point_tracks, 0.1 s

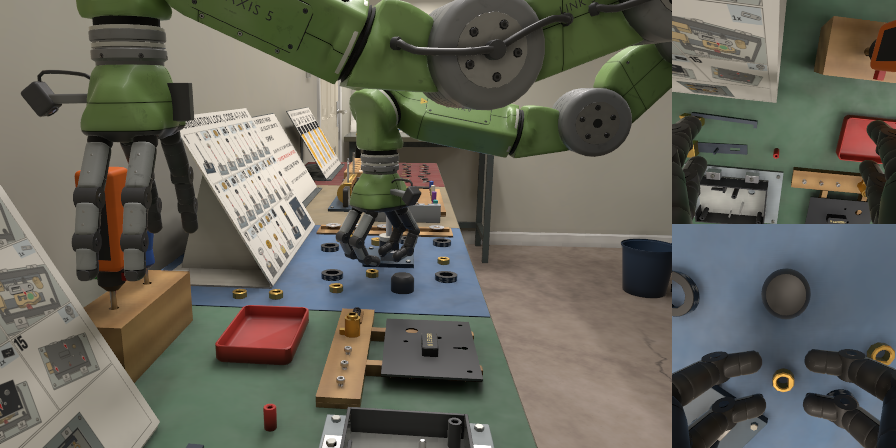R 70 63 945, 1 97 23, -82 14 -55, 29, tips 18 -23 130, 18 23 130, -18 22 130, -18 -22 130. L -169 13 513, 1 97 23, 4 -23 97, 126, tips 18 74 147, 18 -74 147, -18 -74 147, -18 74 147. Base. Camera 306, -1 -97 -23
0: (378.7, 188.9, 0.917)
1: (389.8, 258.9, 0.959)
2: (366.2, 264.1, 0.932)
3: (0.018, -0.023, 0.130)
4: (0.018, 0.023, 0.130)
5: (-0.018, 0.022, 0.130)
6: (-0.018, -0.022, 0.130)
10: (132.7, 99.5, 0.486)
11: (170.6, 219.7, 0.584)
12: (110.4, 262.2, 0.442)
13: (0.018, 0.074, 0.147)
14: (0.018, -0.074, 0.147)
15: (-0.018, -0.074, 0.147)
16: (-0.018, 0.074, 0.147)
base: (0.000, 0.000, 0.000)

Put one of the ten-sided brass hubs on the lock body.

0: (378.6, 191.1, 0.919)
1: (389.8, 260.9, 0.960)
2: (366.0, 266.2, 0.933)
10: (132.5, 99.6, 0.486)
11: (170.4, 219.8, 0.584)
12: (110.1, 262.4, 0.442)
